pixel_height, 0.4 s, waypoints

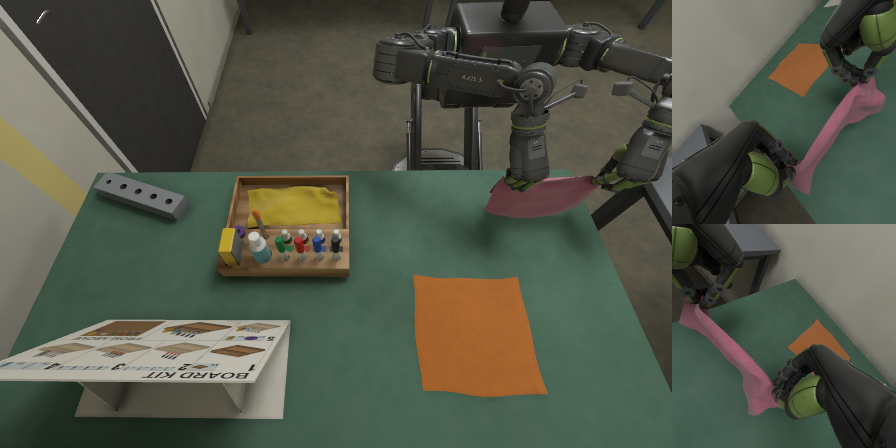R 396 610 474, -1 98 18, 25 17 -95, 0, tips 19 40 123, 23 54 125, 6 46 125, -10 43 56, -22 41 51. L 587 609 469, -1 99 16, 35 -15 93, 0, tips 17 -36 123, 25 -48 125, 5 -45 122, -10 -43 56, -22 -41 51. Base. Camera 760, -2 86 51, 100 2 0

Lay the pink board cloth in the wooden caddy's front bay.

R517145201497500500500t500523489i497488495m499487492r500500500l501499500 L605144203497500499500t502476490i494513493m500507495r500500500l500500500 B500500500
